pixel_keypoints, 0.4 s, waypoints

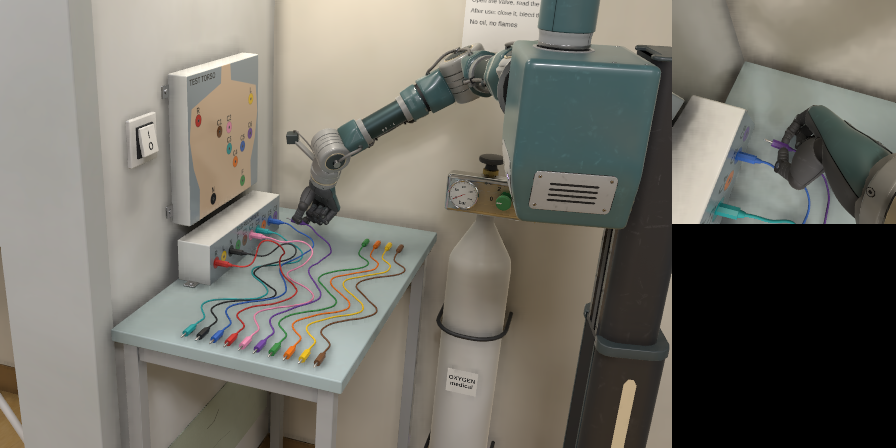R -84 4 1741, -53 83 18, 39 4 92, 1, tips 17 34 106, 19 55 108, 7 45 62, -10 43 56, -22 42 51. Base. Camera 656, 4 -93 -36

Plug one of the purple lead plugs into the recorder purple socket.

R487433502459500503462501500t501507497i501492496m500500500r500500500l500500500 B500500500
